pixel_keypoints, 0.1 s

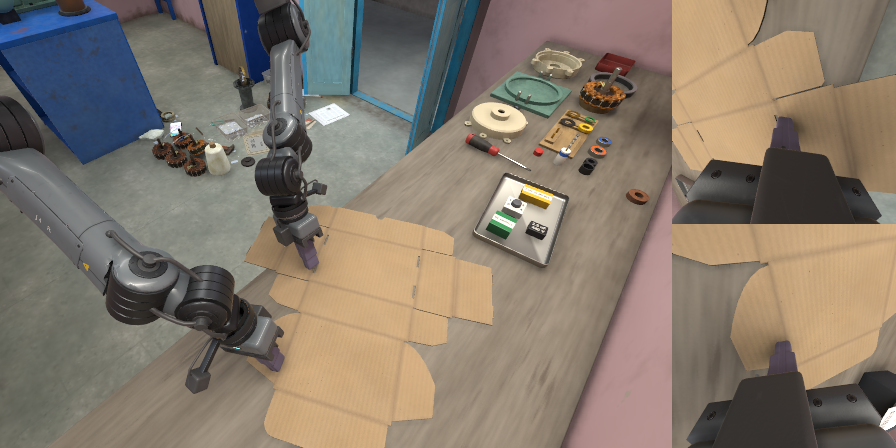R -107 241 595, 33 68 65, 90 -1 -44, 0. L -55 80 730, 24 81 54, -64 -29 71, 0. Base. Camera 1409, 2 -64 -77

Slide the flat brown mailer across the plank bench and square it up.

R398674489429717493438719495 L441496497457559501463564502
